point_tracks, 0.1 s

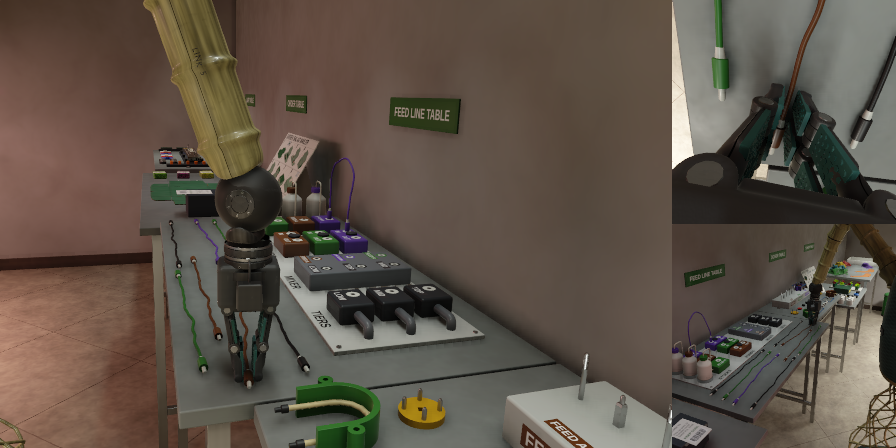R -123 192 768, -4 97 22, 98 0 20, 12. Camera 378, 4 -97 -22
0: (247.3, 278.7, 0.741)
1: (235.2, 361.4, 0.765)
2: (258.3, 360.2, 0.771)

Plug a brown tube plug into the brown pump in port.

0: (247.5, 278.3, 0.740)
1: (235.9, 361.0, 0.764)
2: (258.0, 359.9, 0.770)
